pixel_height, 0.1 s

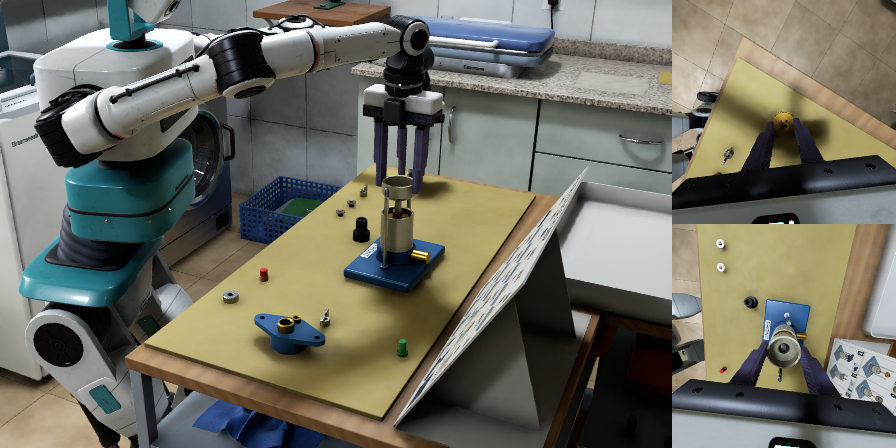R 115 534 1323, 0 100 0, 88 0 -47, 59. L 179 672 1735, 0 100 0, 98 0 21, 35. Base. Camera 713, 0 42 91, 100 -1 0

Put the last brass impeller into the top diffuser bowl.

R398191160500500500490 L410172034500500500500 B500500500
